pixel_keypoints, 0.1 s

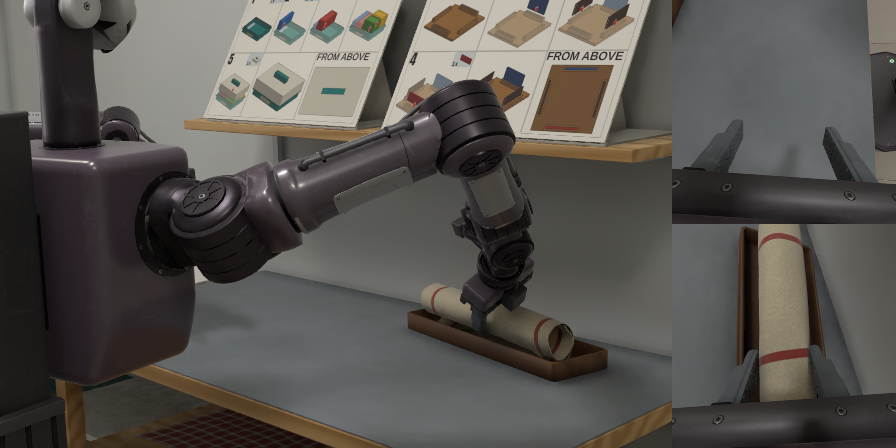R 245 142 1766, 2 58 81, 74 -55 38, 48. L -218 82 1852, 49 86 -15, -73 31 -61, 80. Base. Camera 521, -4 -98 -18

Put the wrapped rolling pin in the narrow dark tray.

R672579508649656508672631504 L334480500 B500500500
